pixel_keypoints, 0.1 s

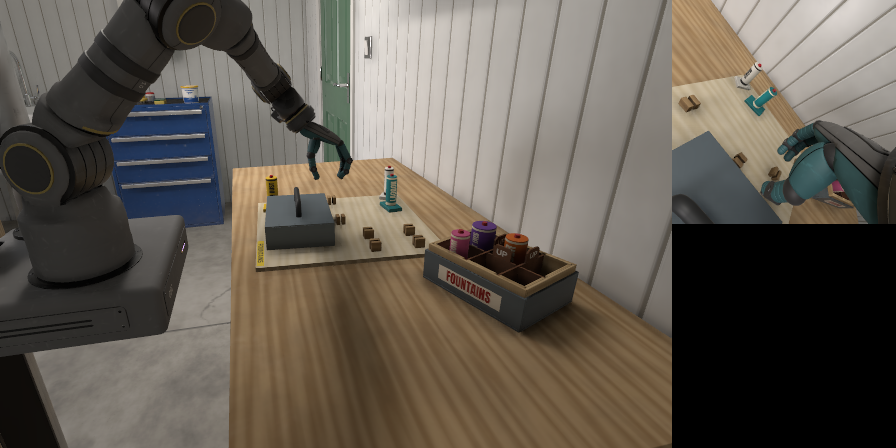R -16 -108 874, 5 96 28, 98 -9 16, 38, tips 12 14 104, 18 64 105, 4 65 105. Base. Camera 370, -1 -92 -39

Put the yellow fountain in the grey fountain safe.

R461334546452416554475415552t500499500i500500500m500500500 B500500500
